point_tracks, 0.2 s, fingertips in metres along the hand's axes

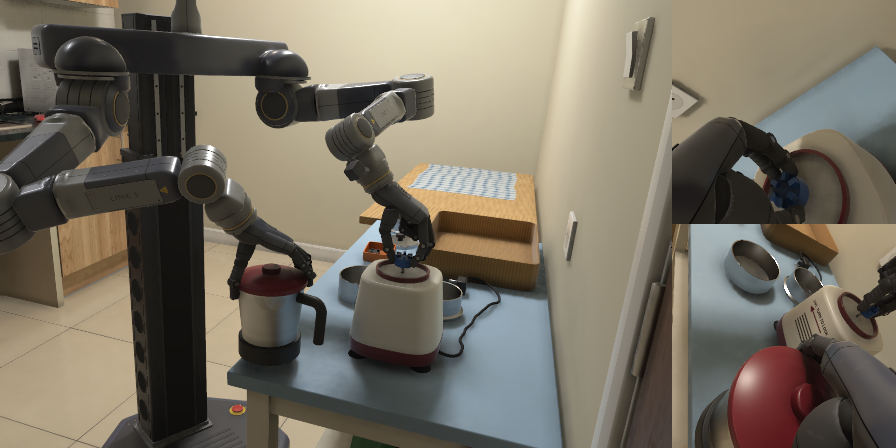R -119 107 917, -5 96 29, 82 -13 56, 96, tips 15 -10 122, 21 120 114, 4 117 118, -13 116 116, -28 113 96. L 122 60 979, -5 95 29, -98 -11 18, 23, tips 15 -29 124, 24 -66 125, 6 -68 125, -10 -42 56, -22 -41 51. Base. Camera 516, 5 -96 -29
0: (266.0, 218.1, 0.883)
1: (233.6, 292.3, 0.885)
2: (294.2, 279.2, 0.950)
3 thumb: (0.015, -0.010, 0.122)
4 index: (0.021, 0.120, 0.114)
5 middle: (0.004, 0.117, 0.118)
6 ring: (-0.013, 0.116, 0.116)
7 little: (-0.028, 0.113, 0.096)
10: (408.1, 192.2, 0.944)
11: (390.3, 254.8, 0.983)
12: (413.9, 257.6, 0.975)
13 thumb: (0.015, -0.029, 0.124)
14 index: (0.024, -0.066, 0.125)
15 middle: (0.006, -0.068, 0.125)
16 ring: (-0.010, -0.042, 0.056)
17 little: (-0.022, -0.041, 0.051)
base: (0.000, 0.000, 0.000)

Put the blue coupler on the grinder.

0: (265.9, 217.1, 0.882)
1: (233.6, 291.4, 0.884)
2: (294.2, 278.4, 0.950)
3 thumb: (0.012, 0.029, 0.123)
4 index: (0.018, 0.099, 0.120)
5 middle: (0.005, 0.098, 0.121)
6 ring: (-0.010, 0.107, 0.119)
7 little: (-0.028, 0.114, 0.095)
10: (407.8, 193.6, 0.945)
11: (394.2, 256.6, 0.983)
12: (409.5, 258.4, 0.978)
13 thumb: (0.016, -0.046, 0.119)
14 index: (0.022, -0.057, 0.123)
15 middle: (0.006, -0.059, 0.122)
16 ring: (-0.010, -0.042, 0.057)
17 little: (-0.021, -0.040, 0.052)
